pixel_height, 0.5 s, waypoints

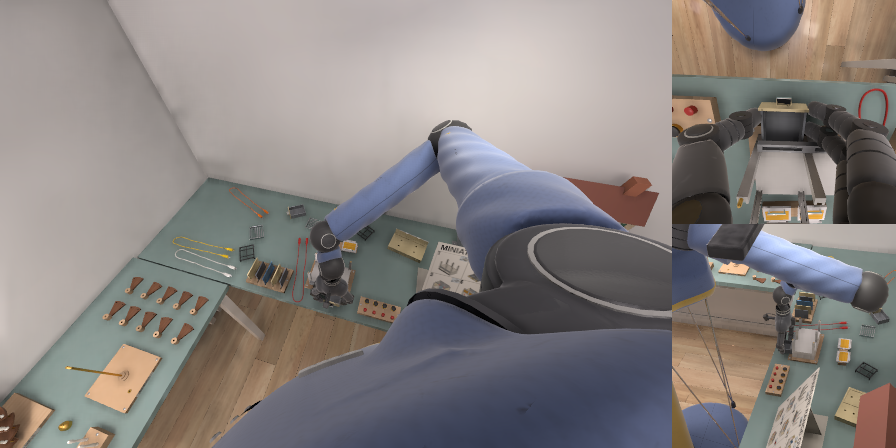R -16 897 330, -1 100 1, -96 -1 29, 56, tips 0 -40 176, 15 40 178, -15 38 178. Base. Camera 936, 0 79 61, 100 0 0

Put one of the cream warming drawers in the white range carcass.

R331298040500501499514t500493500i500506500m500508500 B500500500
